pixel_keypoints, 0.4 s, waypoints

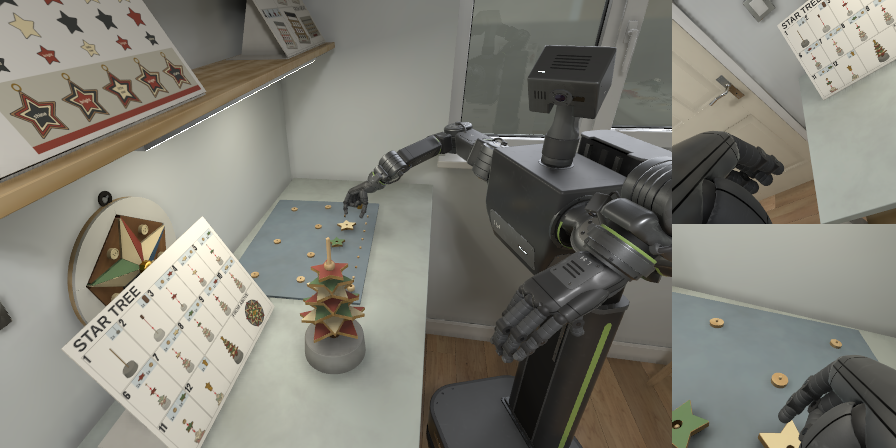R 59 -36 1313, -18 97 15, -84 -23 49, 29, tips 13 11 105, 13 67 106, 5 37 63, -8 34 56, -18 33 50. L 240 132 473, 5 87 49, 99 -11 11, 81, tips 13 10 103, 18 -89 104, 3 -90 105, -11 -90 102, -24 -88 86. Base. Camera 704, -5 -87 -49

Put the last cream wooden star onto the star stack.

R525429523523483525513479521i500500500m499500500r500500500l500500500 L723538500 B500500500
